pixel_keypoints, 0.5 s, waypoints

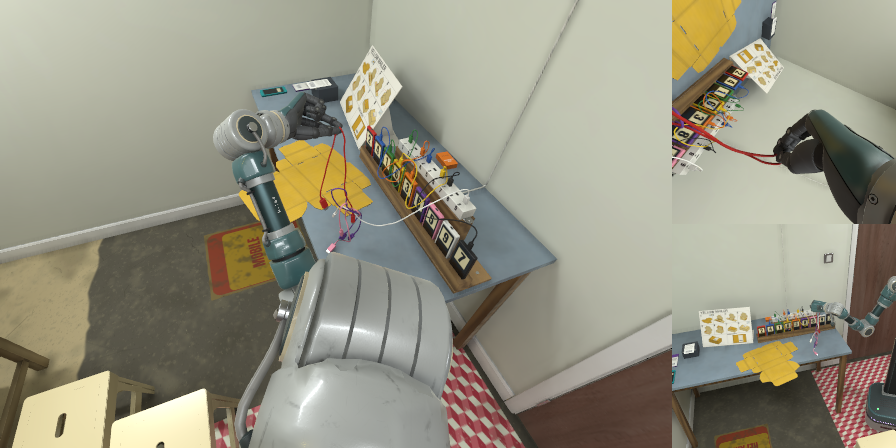R -3 -204 662, 93 7 35, -18 -76 63, 0, tips 13 42 124, 22 48 124, 7 50 126, -10 43 56, -22 41 51. Base. Head -80 49. Camera 1590, 0 -66 -76

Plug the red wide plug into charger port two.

R443319471500342476499335476t508542475i496484491m497478485r500500499l501499500 B500500500
